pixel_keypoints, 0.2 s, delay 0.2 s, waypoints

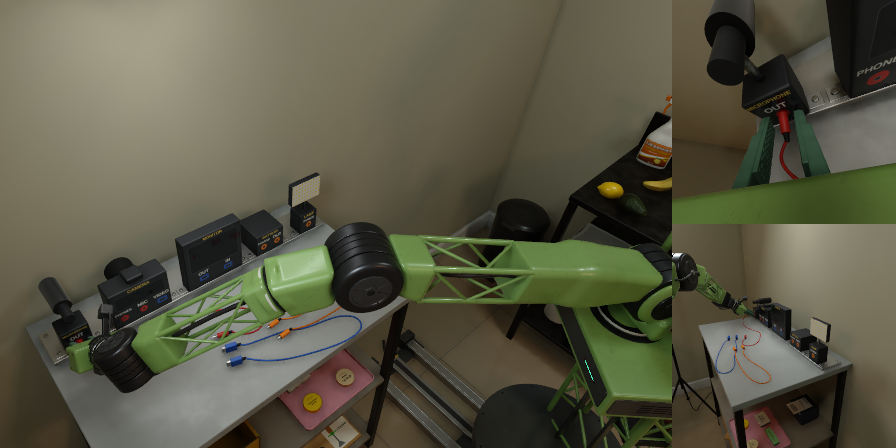R -551 260 1109, -70 5 71, 69 -19 70, 26. Base. Camera 1000, 7 -76 -65

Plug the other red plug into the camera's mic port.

R277681468241683465262669467 B500500500
